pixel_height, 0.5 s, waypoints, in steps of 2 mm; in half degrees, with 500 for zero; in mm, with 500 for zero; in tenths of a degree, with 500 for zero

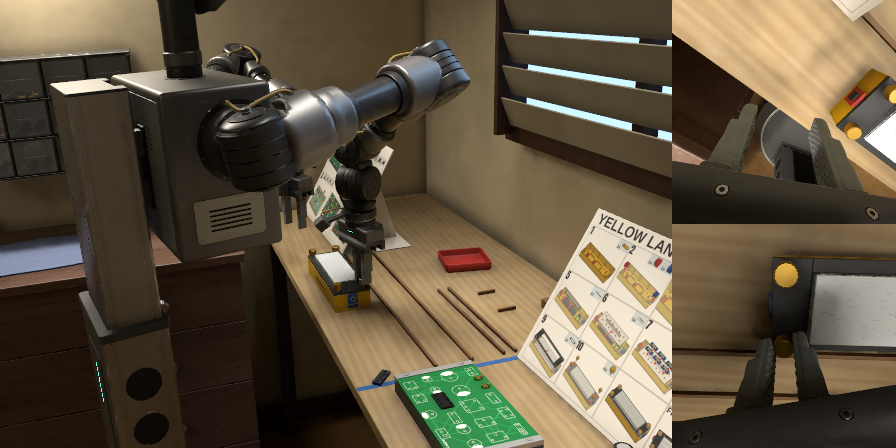R 26 576 1342, 0 100 0, -51 0 86, 17. L -131 535 1613, 0 100 0, 65 0 -76, 47. Base. Camera 1415, -2 32 95, 100 6 0

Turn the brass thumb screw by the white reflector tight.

R362275420500559500483 L294220440 B500500500
